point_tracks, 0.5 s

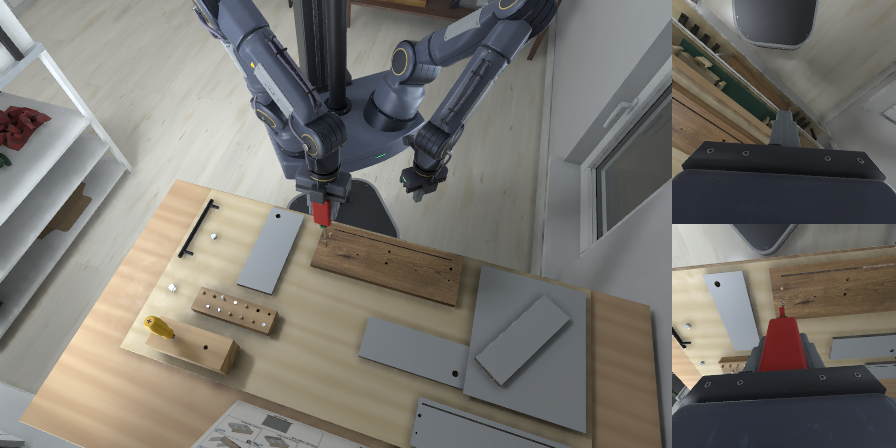R -30 -30 909, -3 61 79, 95 26 -16, 42. L 226 -75 1084, 1 51 86, 93 -32 18, 0. Base. Camera 988, -2 -51 -86
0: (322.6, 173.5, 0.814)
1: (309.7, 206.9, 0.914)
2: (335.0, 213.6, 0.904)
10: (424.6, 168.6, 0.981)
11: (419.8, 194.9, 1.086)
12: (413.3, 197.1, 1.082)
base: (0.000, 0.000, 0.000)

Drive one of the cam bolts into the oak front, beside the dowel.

0: (323.2, 174.6, 0.819)
1: (312.4, 208.2, 0.919)
2: (333.4, 213.8, 0.910)
10: (424.5, 168.5, 0.981)
11: (419.7, 194.8, 1.086)
12: (413.2, 197.1, 1.082)
